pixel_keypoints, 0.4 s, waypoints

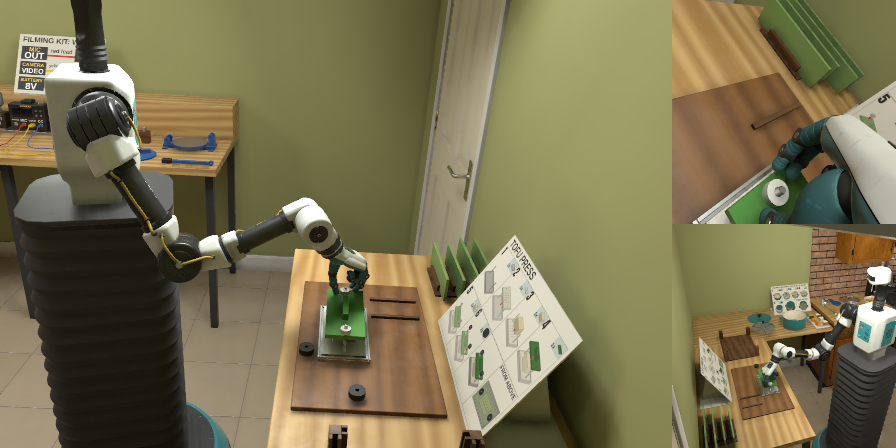R 24 159 1384, -7 90 44, 89 -14 44, 34, tips 15 22 124, 23 71 125, 6 71 125, -10 41 61, -22 40 55. Base. Camera 816, 6 -91 -42

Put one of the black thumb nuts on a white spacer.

R515526456499596456524588460t500494500i500506500m500507500r500500503l501500502 B500500500
